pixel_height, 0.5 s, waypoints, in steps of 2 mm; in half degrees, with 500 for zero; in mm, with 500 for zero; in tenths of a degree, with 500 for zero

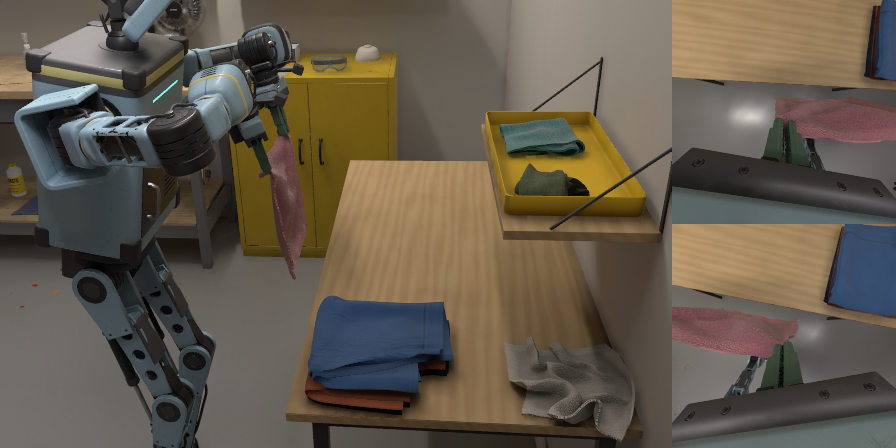R -179 587 1483, 26 96 8, 30 0 -95, 3. L -154 588 1722, 26 96 -8, -28 0 -96, 6. Base. Camera 1717, -2 45 89, 100 4 0

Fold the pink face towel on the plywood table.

R262202518498500506497 L280163517502500506502 B500500500
